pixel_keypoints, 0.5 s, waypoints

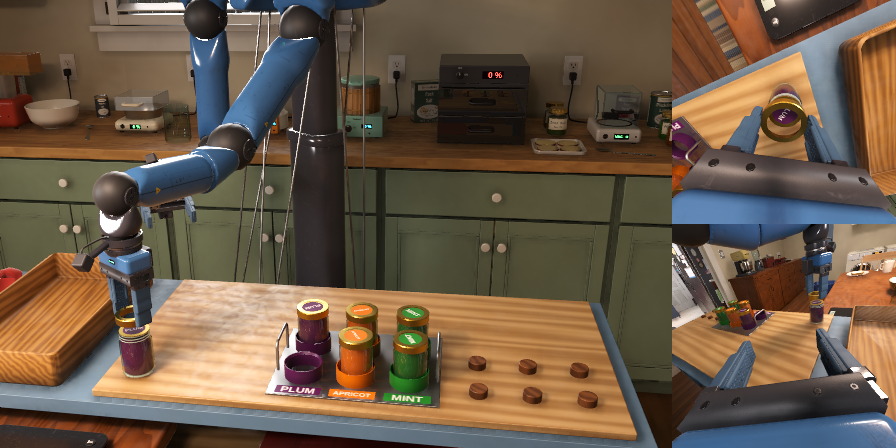R -368 -14 1594, 36 48 -80, -93 14 -34, 86. L -364 158 1275, 2 93 36, -75 -23 63, 59. Base. Camera 731, -2 -93 -36

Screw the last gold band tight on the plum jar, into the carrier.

R327453500 L290560510288642507310660512 B500500500
